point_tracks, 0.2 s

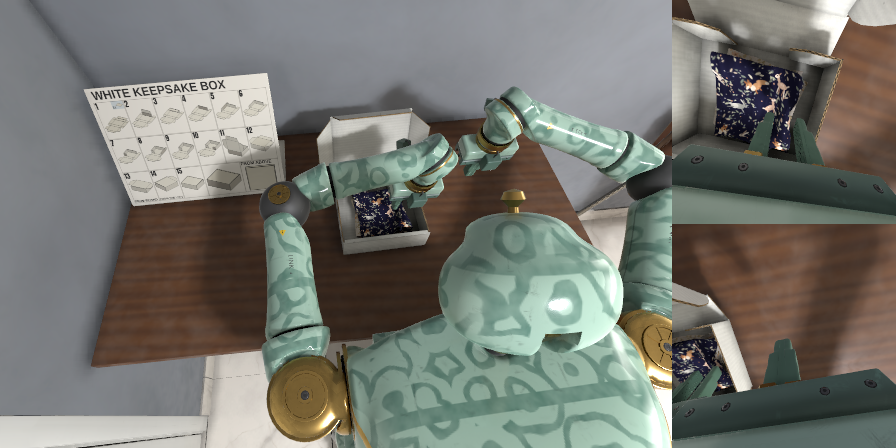R 321 -130 806, 1 34 94, 99 -12 4, 0. L 165 -51 826, -8 35 93, 99 -8 11, 28. Base. Camera 764, -2 -50 -87
0: (489.7, 140.4, 0.693)
1: (464.3, 169.5, 0.806)
2: (472.5, 168.6, 0.807)
10: (416.8, 179.5, 0.713)
11: (411.3, 201.6, 0.828)
12: (392.4, 203.1, 0.823)
base: (0.000, 0.000, 0.000)

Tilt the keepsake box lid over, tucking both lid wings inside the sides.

10: (414.2, 175.1, 0.699)
11: (409.9, 198.1, 0.814)
12: (391.6, 199.7, 0.810)
